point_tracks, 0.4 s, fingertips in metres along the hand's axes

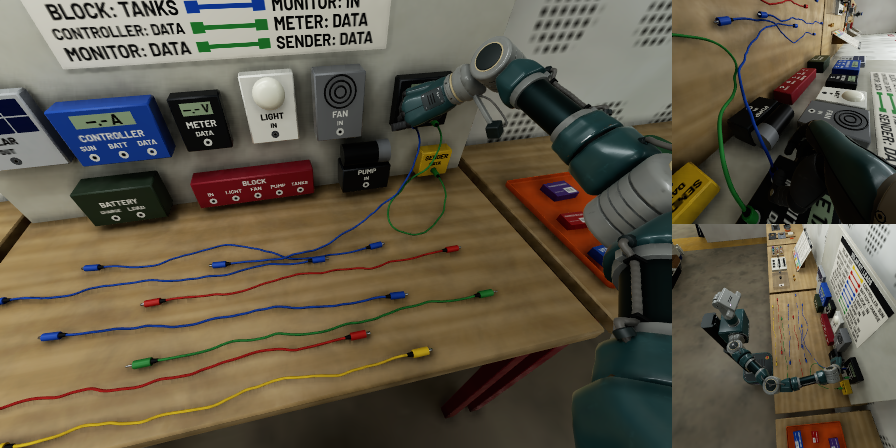R 178 -238 692, -4 -7 100, -95 31 -1, 14, tips 19 26 106, 17 66 107, 7 44 67, -10 42 59, -22 41 54. Base. Head -12 45. Camera 520, 0 -71 -71
0: (427.0, 106.4, 0.572)
1: (416.0, 121.1, 0.692)
2: (402.5, 125.4, 0.691)
3 thumb: (0.019, 0.026, 0.106)
4 index: (0.017, 0.066, 0.107)
5 middle: (0.007, 0.044, 0.067)
6 ring: (-0.010, 0.042, 0.059)
7 little: (-0.022, 0.041, 0.054)
base: (0.000, 0.000, 0.000)
head: (-0.210, 0.784)

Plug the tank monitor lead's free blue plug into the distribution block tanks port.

0: (408.5, 109.9, 0.530)
1: (402.0, 132.1, 0.650)
2: (386.9, 134.2, 0.649)
3 thumb: (0.018, 0.026, 0.106)
4 index: (0.017, 0.067, 0.107)
5 middle: (0.007, 0.044, 0.074)
6 ring: (-0.010, 0.040, 0.065)
7 little: (-0.021, 0.039, 0.059)
base: (0.000, 0.000, -0.001)
